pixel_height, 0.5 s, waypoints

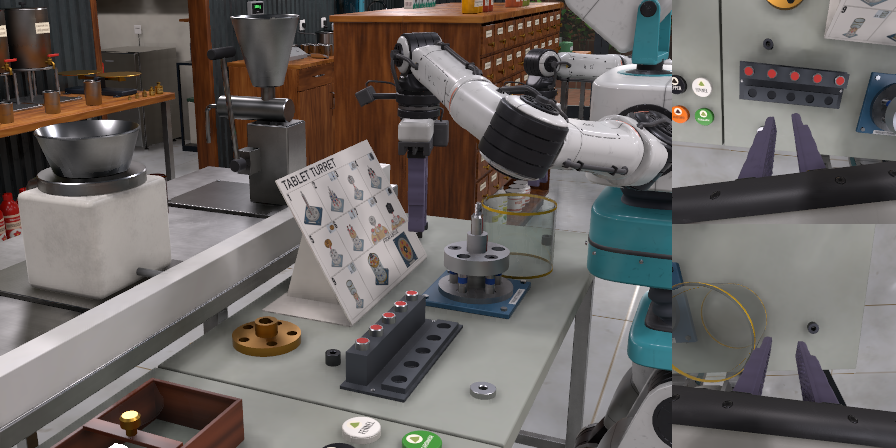R 451 440 1779, 2 100 -3, 59 1 81, 35. L 123 366 1216, 0 100 0, 20 0 98, 23. Base. Camera 614, 0 29 96, 100 2 0

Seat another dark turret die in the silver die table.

R548206092503486503500 L416220248500500500500 B500500500
